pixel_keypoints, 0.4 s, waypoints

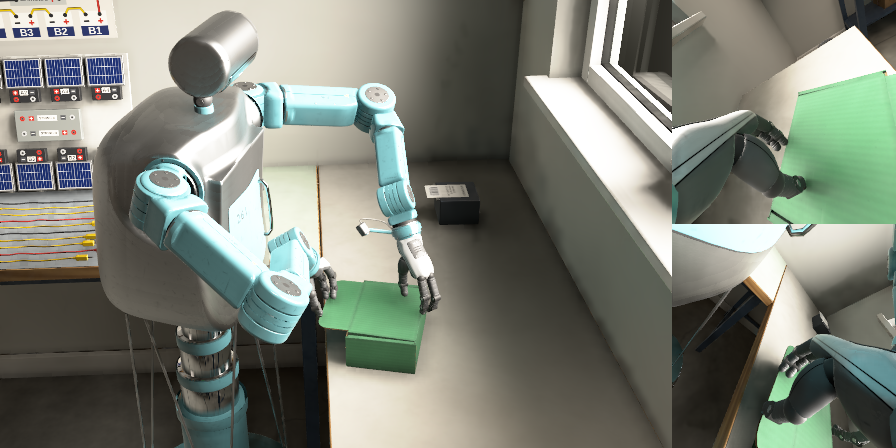R -27 168 1768, 24 87 43, 29 -49 83, 49, tips 15 15 124, 21 79 125, 4 80 125. L 169 162 1784, -2 84 54, -55 -46 70, 55, tips 15 -16 125, 20 -85 126, 4 -86 125. Base. Camera 1898, -2 -88 -48

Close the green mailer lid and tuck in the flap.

R473566511481651509491621512t500500500i500500500 L579544501562594504587628498t500513500i502494499m500495500 B500500500
